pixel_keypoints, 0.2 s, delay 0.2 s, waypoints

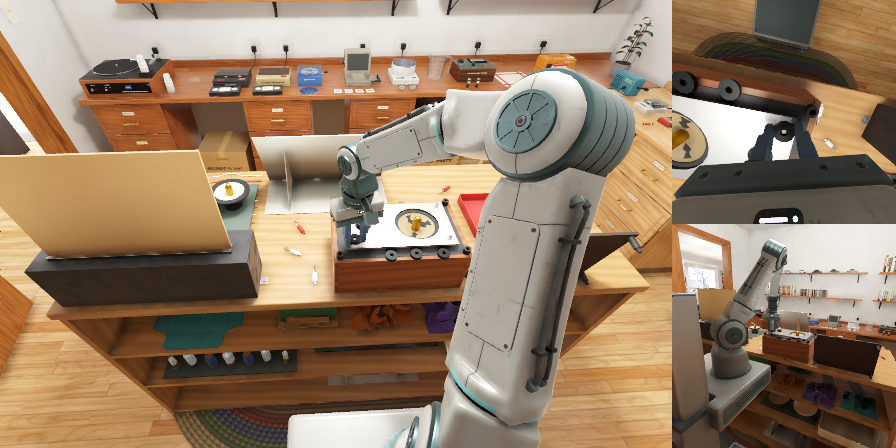R 46 34 776, 0 71 70, -94 23 -24, 29. Base. Head -3 45. Camera 736, 0 -71 -70

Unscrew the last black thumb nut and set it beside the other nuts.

R519463502529515503504522502 B500500501 E501500
